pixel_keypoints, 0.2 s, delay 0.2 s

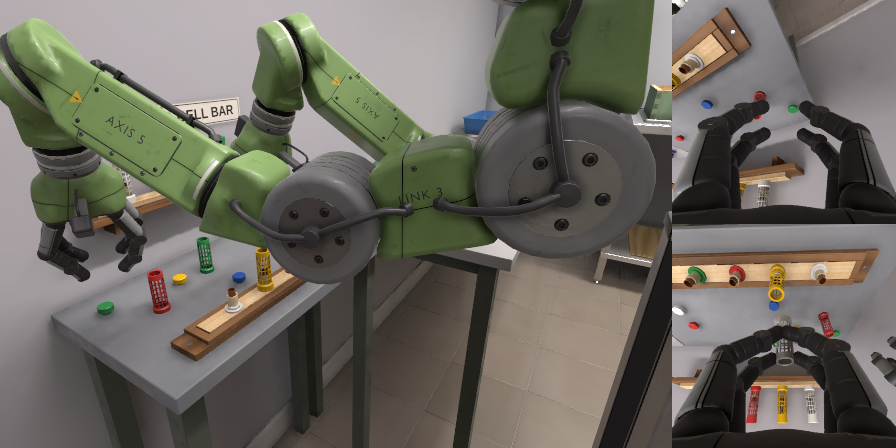R -146 -29 644, -36 74 57, -55 33 -77, 0, tips 18 -7 143, 18 4 143, -18 17 146, -18 -15 145. L -317 47 539, -15 75 64, -88 19 -43, 33, tips 19 24 146, 18 -24 146, -18 -24 146, -18 24 146. Base. Camera 1191, -1 -92 -38

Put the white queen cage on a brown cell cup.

R418434406405526421392536410t500495502i500507503m500495499r500503500 L234454489238567492279555488t500501500i500501500m500500500r500500500 B500500500
